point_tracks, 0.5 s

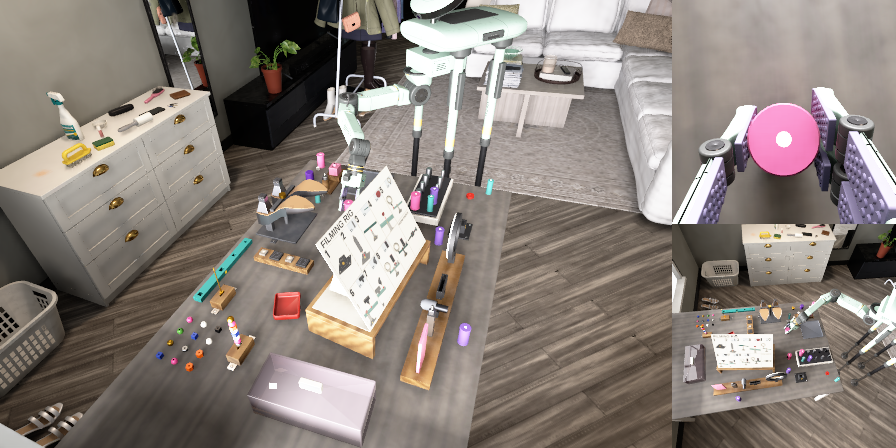R 50 -67 1725, -18 96 20, -88 -25 40, 36. Base. Camera 1063, -6 -78 -62
0: (352.7, 177.6, 1.701)
1: (353.4, 208.2, 1.714)
2: (341.0, 205.0, 1.736)
base: (0.000, 0.000, 0.000)

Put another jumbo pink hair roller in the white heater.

0: (362.7, 161.0, 1.668)
1: (363.2, 192.2, 1.682)
2: (352.2, 189.9, 1.699)
